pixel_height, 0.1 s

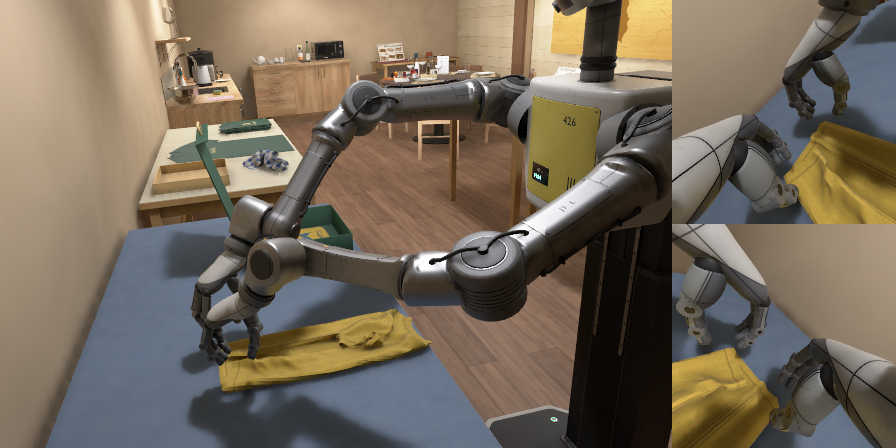R -272 575 954, 4 100 -6, -82 0 -57, 36, tips 14 25 134, 24 77 135, 6 77 135, -11 77 132. L -225 571 839, 2 100 6, 99 -1 -17, 36, tips 14 -24 134, 25 -77 136, 6 -77 135, -11 -77 131. Base. Camera 649, -2 36 93, 100 7 0

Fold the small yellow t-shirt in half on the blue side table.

R221325067500504500499t500500500i500500500m500499500r500500500 L227355068500494501501t500500500 B500500500
